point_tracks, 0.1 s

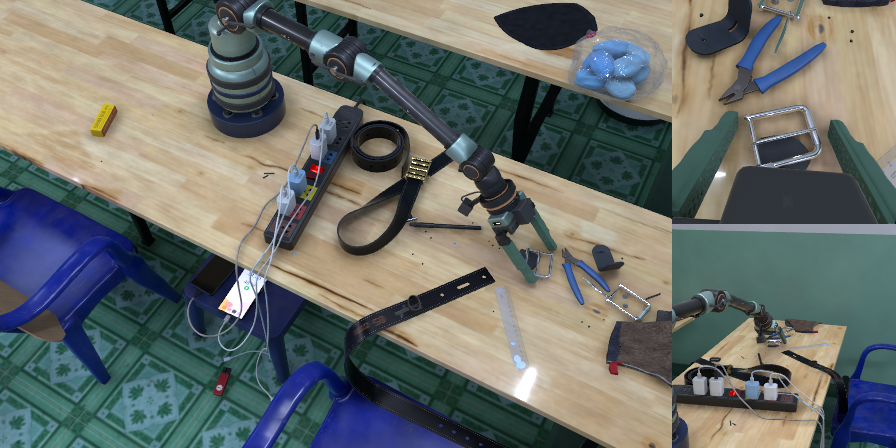R 386 69 1301, 57 75 33, -57 65 -50, 79. Camera 1596, -5 -60 -80
0: (508.1, 211.1, 1.262)
1: (550.3, 241.9, 1.326)
2: (528.1, 277.5, 1.276)

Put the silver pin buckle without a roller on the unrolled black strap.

0: (507.7, 211.9, 1.263)
1: (545.4, 249.5, 1.317)
2: (532.2, 270.8, 1.287)
